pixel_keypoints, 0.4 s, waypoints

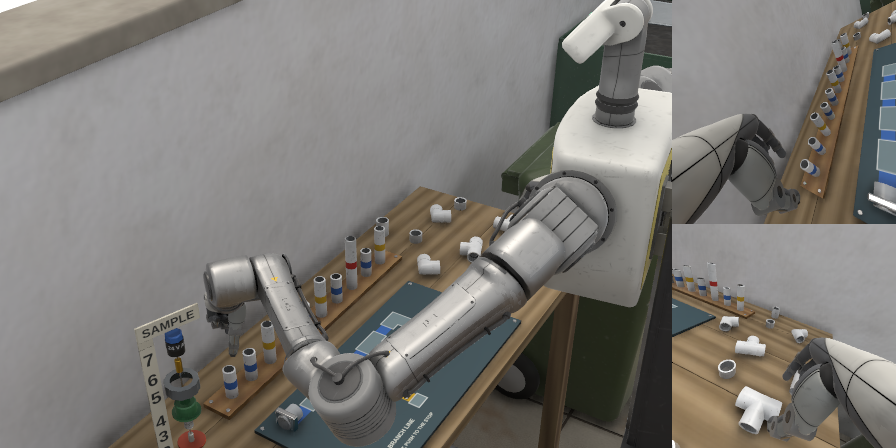R 511 -7 2205, -14 96 26, -84 -25 47, 37, tips 13 14 134, 16 87 135, 7 47 80, -11 44 72. L -199 217 1640, -3 86 50, 28 49 -83, 32, tips 13 -18 134, 17 -84 135, 7 -47 80, -11 -44 72. Base. Camera 1245, -4 -85 -52

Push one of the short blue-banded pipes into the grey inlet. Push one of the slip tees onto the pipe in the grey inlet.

R707427500708500499685489501t500500500i500500500m500500500r500499499 L392627559393710560393687556t500500500i500500500m500500500r501500500 B500500500
